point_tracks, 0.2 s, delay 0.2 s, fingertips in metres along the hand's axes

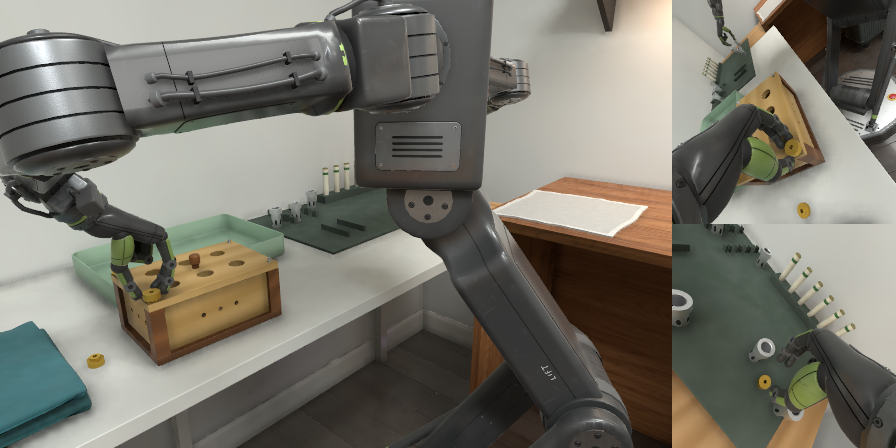R 271 -135 1514, 3 95 31, -91 -10 41, 35, tips 15 22 124, 24 72 125, 6 72 125, -10 40 66, -21 40 59. L -279 95 728, 3 95 32, -68 25 -68, 18, tips 12 -31 124, 24 -67 126, 6 -62 124, -10 -42 56, -23 -42 51. Base. Camera 1192, -3 -95 -31
0: (423.7, 140.1, 1.477)
1: (431.7, 179.7, 1.503)
2: (414.1, 178.6, 1.525)
3 thumb: (0.015, 0.022, 0.124)
4 index: (0.024, 0.072, 0.125)
5 middle: (0.006, 0.072, 0.125)
6 ring: (-0.010, 0.040, 0.066)
7 little: (-0.021, 0.040, 0.059)
10: (133.6, 209.8, 0.689)
11: (134.4, 291.7, 0.715)
12: (158.8, 282.8, 0.741)
13 thumb: (0.012, -0.031, 0.124)
14 index: (0.024, -0.067, 0.126)
15 middle: (0.006, -0.062, 0.124)
16 ring: (-0.010, -0.042, 0.056)
17 little: (-0.023, -0.042, 0.051)
base: (0.000, 0.000, 0.000)

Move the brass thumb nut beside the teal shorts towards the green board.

0: (423.8, 140.2, 1.477)
1: (431.7, 179.7, 1.503)
2: (414.1, 178.6, 1.526)
10: (133.3, 208.4, 0.689)
11: (128.8, 292.3, 0.709)
12: (163.2, 279.9, 0.745)
13 thumb: (0.015, -0.023, 0.124)
14 index: (0.024, -0.071, 0.125)
15 middle: (0.006, -0.071, 0.125)
16 ring: (-0.010, -0.040, 0.064)
17 little: (-0.021, -0.040, 0.055)
base: (0.000, 0.000, -0.001)
